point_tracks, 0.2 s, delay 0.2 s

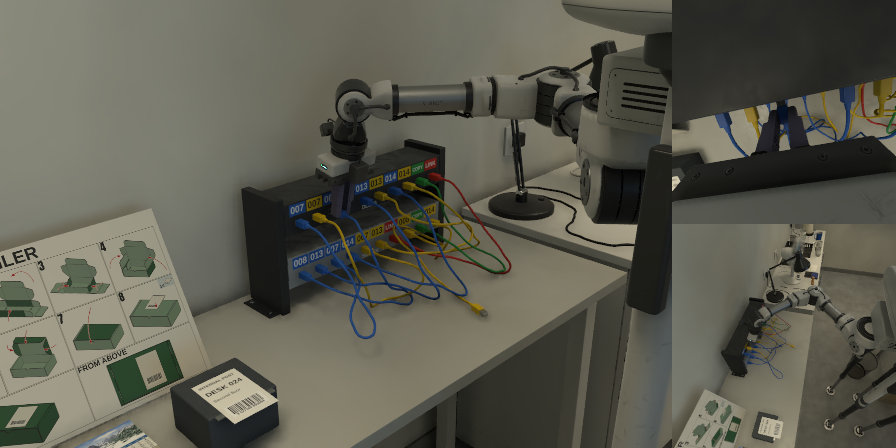R 9 -30 1398, -10 85 52, 74 -28 61, 13. Camera 1457, -3 -93 -38
0: (346.4, 152.2, 1.336)
1: (333.4, 210.1, 1.388)
2: (345.9, 205.6, 1.408)

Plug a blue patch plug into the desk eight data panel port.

0: (344.0, 151.4, 1.340)
1: (333.5, 208.2, 1.396)
2: (341.1, 205.5, 1.408)
